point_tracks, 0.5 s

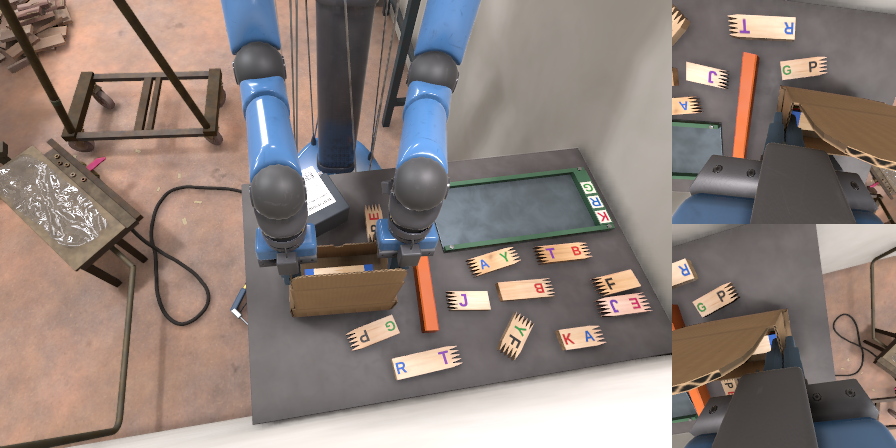R -82 94 665, -2 62 79, -99 8 -8, 6. L 114 83 677, -2 62 78, -100 4 -5, 6. Base. Camera 1662, 3 -43 -90
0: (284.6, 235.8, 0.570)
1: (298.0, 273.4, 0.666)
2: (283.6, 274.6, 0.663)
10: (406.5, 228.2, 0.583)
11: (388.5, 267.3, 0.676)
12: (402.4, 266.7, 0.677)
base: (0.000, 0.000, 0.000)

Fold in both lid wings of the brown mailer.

0: (289.4, 210.7, 0.628)
1: (299.7, 263.9, 0.694)
2: (287.4, 264.1, 0.693)
10: (392.9, 204.6, 0.640)
11: (383.4, 258.4, 0.704)
12: (395.1, 256.9, 0.706)
base: (0.000, 0.000, -0.001)
